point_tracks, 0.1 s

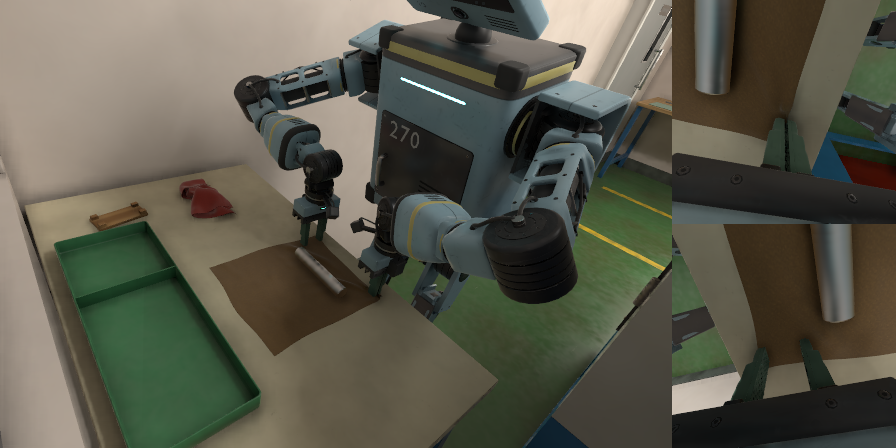R -63 37 1014, -16 82 55, -77 24 -58, 38. L 89 150 890, -18 82 55, 76 -24 60, 2. Base. Camera 1465, 15 -82 -55
0: (317.0, 197.7, 0.948)
1: (319.8, 234.2, 1.031)
2: (301.9, 240.0, 0.997)
10: (387.0, 247.4, 0.824)
11: (377.3, 286.8, 0.896)
12: (370.6, 290.0, 0.883)
base: (0.000, 0.000, 0.000)

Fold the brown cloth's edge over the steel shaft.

0: (316.7, 199.5, 0.951)
1: (319.6, 235.7, 1.033)
2: (301.7, 241.6, 1.000)
10: (386.9, 247.8, 0.825)
11: (377.6, 287.0, 0.898)
12: (370.3, 290.6, 0.883)
